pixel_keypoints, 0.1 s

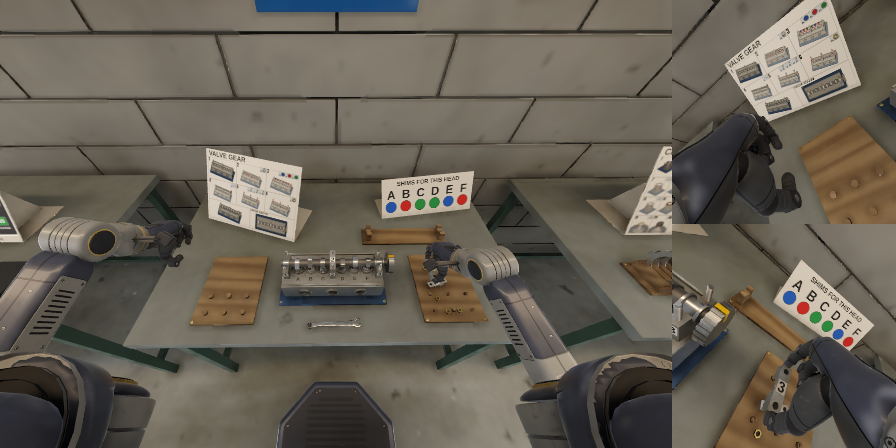R 291 134 678, 0 66 75, -3 -75 66, 42, tips 15 8 124, 15 86 126, 6 45 63, -10 42 56, -22 42 51. L -402 75 598, 0 66 75, 1 75 -66, 20, tips 17 -22 106, 17 -72 108, 6 -43 74, -10 -40 66, -22 -39 60. Base. Head 0 49. Camera 742, 0 -66 -75

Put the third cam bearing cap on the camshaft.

R596517476585564486580544472t501512500i501488500m500500500r500499500l501499501 L323496500345552495354529504t500500500i500499500m500500500r500500500l500500500 B500500500
